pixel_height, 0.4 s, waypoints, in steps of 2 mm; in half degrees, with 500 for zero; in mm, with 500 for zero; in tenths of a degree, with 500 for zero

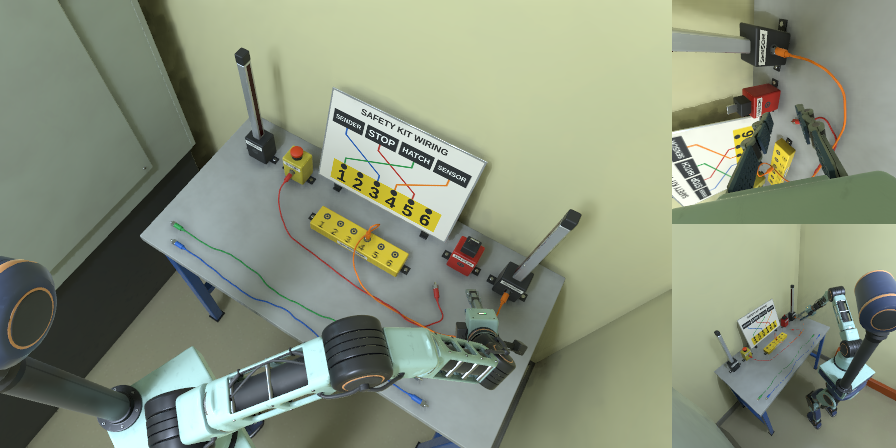R 344 1141 373, 14 73 67, 3 67 -74, 42. Base. Camera 2088, 1 89 46, 100 -1 0

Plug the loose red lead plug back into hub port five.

R463302470497458469500 B500500500
